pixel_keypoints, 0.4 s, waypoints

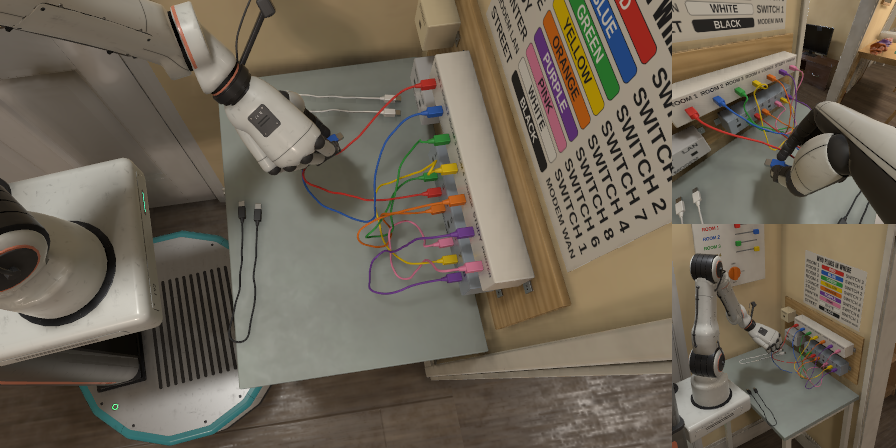R -17 -150 820, 41 0 91, 53 81 -24, 0, tips 23 51 176, 23 82 178, 10 63 89, -15 61 80, -31 59 73. Camera 920, -1 -32 -95

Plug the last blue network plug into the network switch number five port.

R463409477505427466508439466t499512497i501489497m500500501r500500500l501500500
